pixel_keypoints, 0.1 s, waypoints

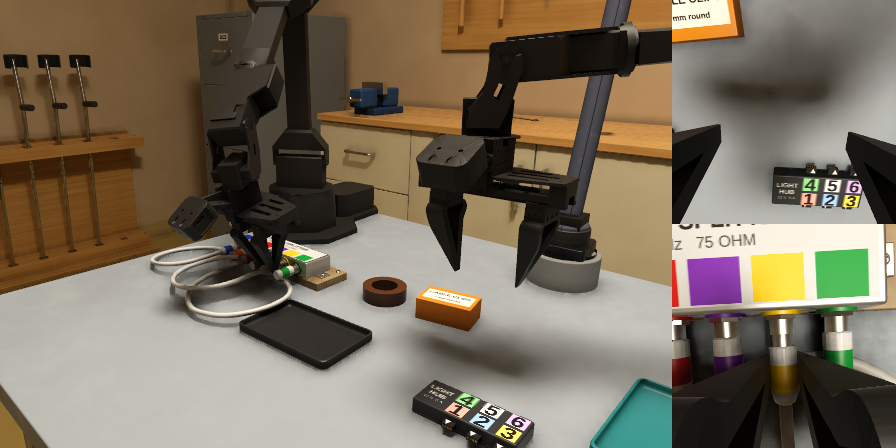R -98 59 777, 17 88 45, 72 20 -66, 13. L 154 45 556, -1 96 27, 76 19 -62, 66. Camera 315, 0 -96 -29

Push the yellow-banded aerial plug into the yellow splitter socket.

R411448500427557497438563505 L658390501688578501611549501
